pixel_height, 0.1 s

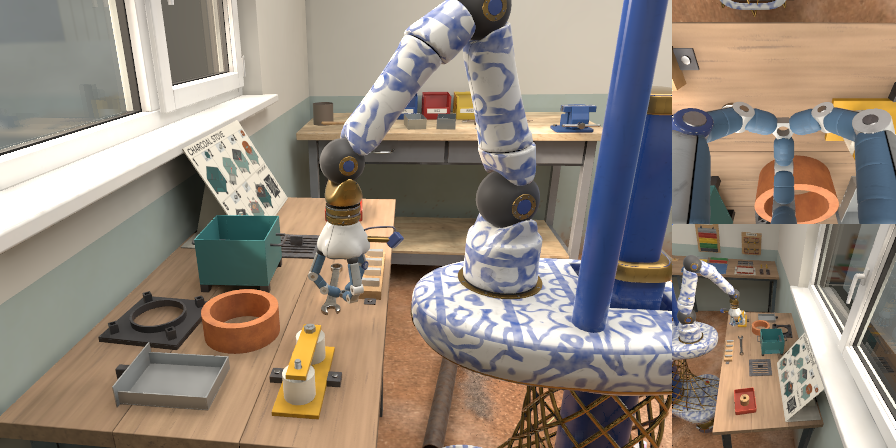R 4 451 811, -1 100 0, -61 0 -79, 13, tips 0 -15 132, 12 7 132, -12 7 132. Base. Camera 523, -1 36 93, 100 2 0

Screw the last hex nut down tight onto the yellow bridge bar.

R337295091500455499487t500503498i496498497m505497497 B500500500
